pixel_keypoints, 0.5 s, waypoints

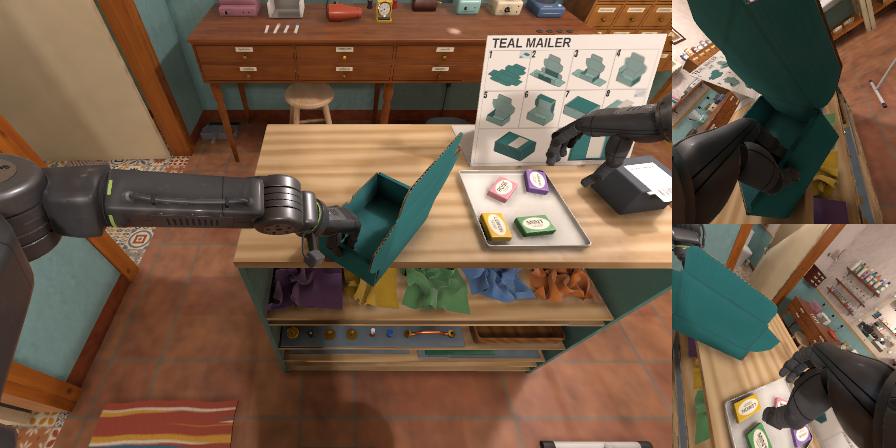R 351 -83 473, -4 60 80, -56 -68 47, 42, tips 13 12 105, 17 67 105, 3 66 105, -11 67 102, -23 68 92. L 15 47 602, 5 62 78, -83 46 -31, 4, tips 15 -28 104, 17 -46 107, 4 -43 104, -10 -38 102, -23 -40 92. Base. Head 0 50. Camera 1376, 0 -64 -77

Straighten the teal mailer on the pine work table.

R796305502753436499713397503t500500500l500499500 L500435574500501566508500552t500474488i499520491m500503498r500502499l500500500 B500500500
